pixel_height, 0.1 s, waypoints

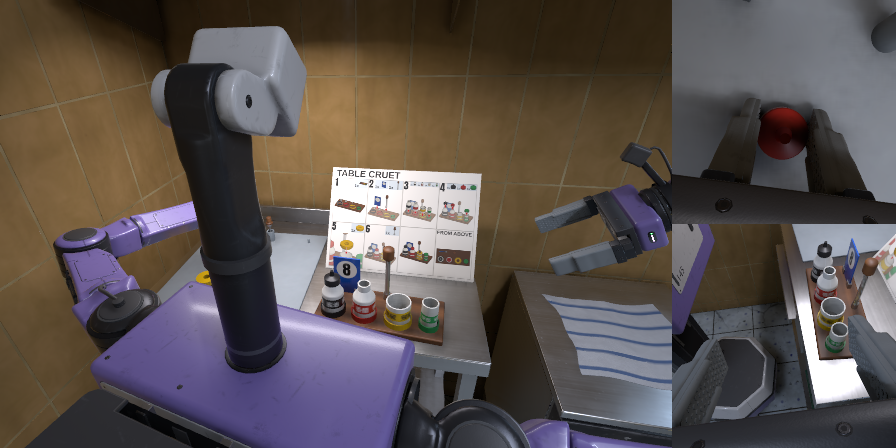R 321 308 476, -81 53 25, 24 -11 97, 94. L -317 620 979, 4 90 43, 100 0 -9, 37. Base. Camera 648, -2 48 87, 100 3 0

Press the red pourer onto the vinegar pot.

R551242341 L244239073500511500490 B500500501
